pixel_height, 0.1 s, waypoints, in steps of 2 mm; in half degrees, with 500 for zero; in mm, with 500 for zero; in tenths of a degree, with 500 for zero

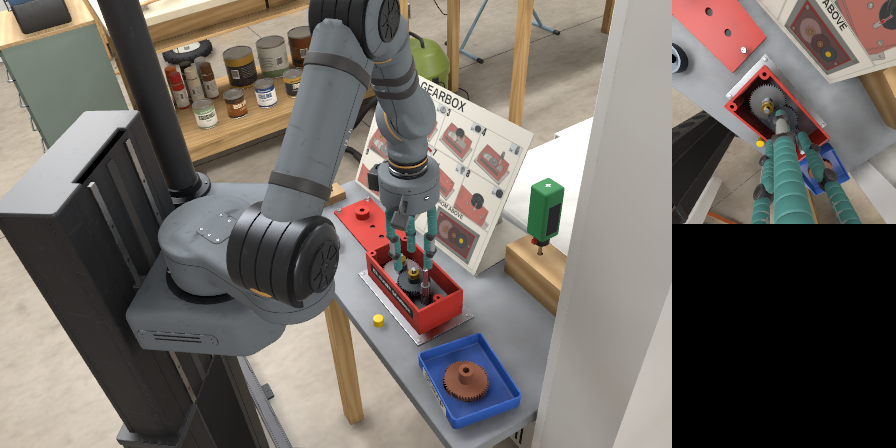R 54 756 789, 0 100 0, 88 0 47, 46. Base. Camera 1722, -7 64 76, 99 11 0

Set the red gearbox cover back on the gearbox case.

R406244488500500500500 B500500500
